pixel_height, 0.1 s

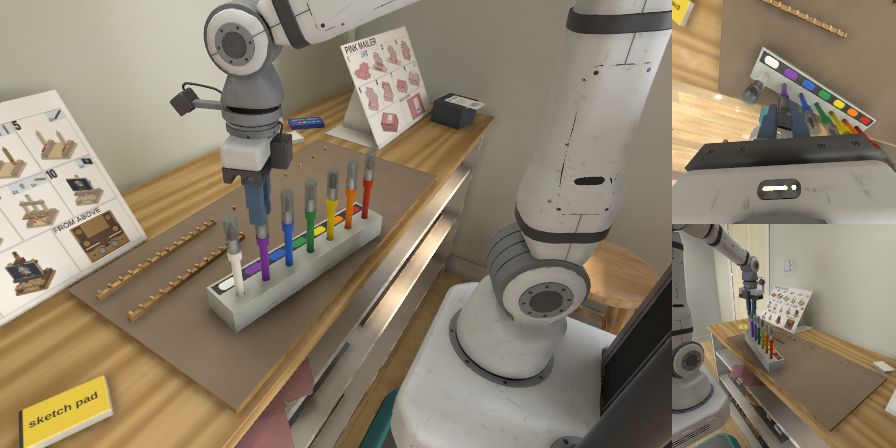R -92 314 451, 0 100 0, 13 0 99, 18. Base. Camera 502, 3 59 81, 100 -5 0

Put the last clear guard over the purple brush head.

R259210187500500500511 B500500500
